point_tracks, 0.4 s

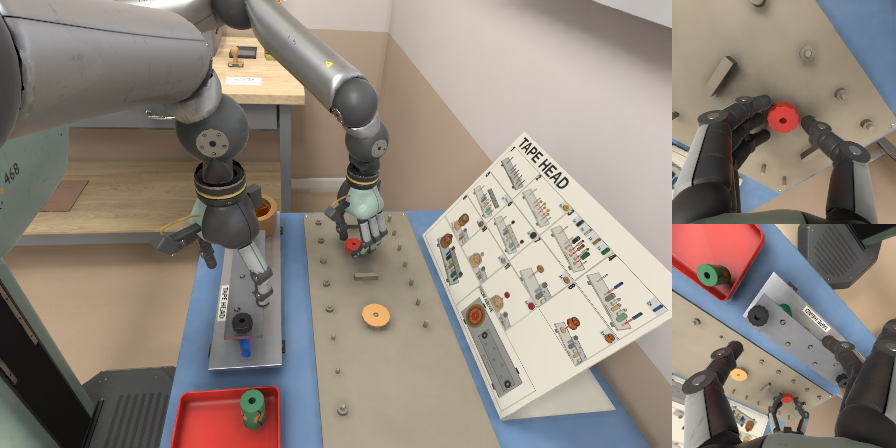R -148 76 585, -6 78 63, -78 -43 45, 93, tips 0 -58 146, 23 103 129, 0 52 147, -23 102 129. L 38 35 844, -7 78 62, -72 -47 51, 41, tips 0 29 145, 23 -23 146, 0 -30 147, -23 -23 146. Base. Camera 583, 7 -77 -63
0: (223.8, 209.8, 0.510)
1: (260.3, 295.2, 0.560)
2: (208.2, 257.5, 0.611)
3: (0.000, -0.058, 0.146)
4: (0.023, 0.103, 0.129)
5: (0.000, 0.052, 0.147)
6: (-0.023, 0.102, 0.129)
10: (359.2, 192.3, 0.770)
11: (342.6, 232.6, 0.860)
12: (364.2, 247.0, 0.828)
13: (0.000, 0.029, 0.145)
14: (0.023, -0.023, 0.146)
15: (0.000, -0.030, 0.147)
16: (-0.023, -0.023, 0.146)
base: (0.000, 0.000, 0.000)

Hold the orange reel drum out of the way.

0: (223.5, 209.9, 0.509)
1: (253.3, 290.4, 0.566)
2: (213.8, 261.8, 0.604)
3: (0.000, -0.046, 0.145)
4: (0.023, 0.102, 0.129)
5: (0.000, 0.034, 0.134)
10: (344.4, 166.8, 0.742)
11: (334.3, 208.8, 0.840)
12: (345.3, 228.0, 0.793)
13: (0.000, 0.033, 0.145)
14: (0.023, -0.031, 0.146)
15: (0.000, -0.031, 0.146)
16: (-0.023, -0.030, 0.147)
